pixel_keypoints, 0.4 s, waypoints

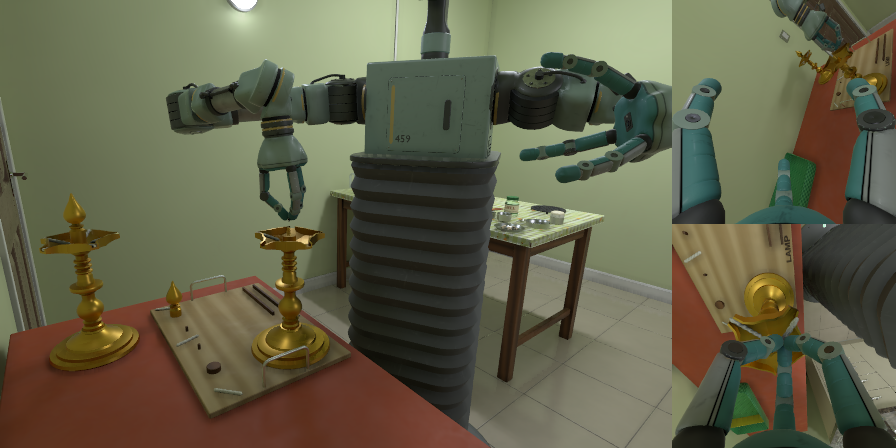R -90 -22 757, 12 96 25, 99 -11 -5, 1, tips 0 -10 145, 7 4 145, -6 4 145. L 268 -118 483, -98 5 19, 20 20 96, 142, tips 0 82 147, 71 -41 147, -71 -41 147. Base. Camera 459, 1 -97 -25

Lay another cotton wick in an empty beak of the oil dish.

R446406506452496506459495506t500504498i497497498m503497498 L818346498691396499737310498 B500500500
